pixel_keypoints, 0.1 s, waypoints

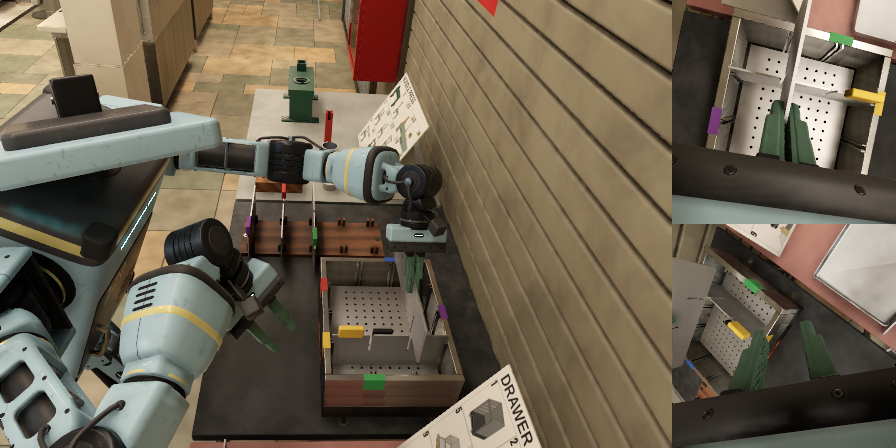R -90 176 824, 47 69 55, -60 71 -37, 33. L 152 123 1021, -4 99 15, -100 -3 -8, 3. Base. Camera 938, 7 -79 -61

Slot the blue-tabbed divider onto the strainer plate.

R400593501 L578511505570599510578599509 B500501500
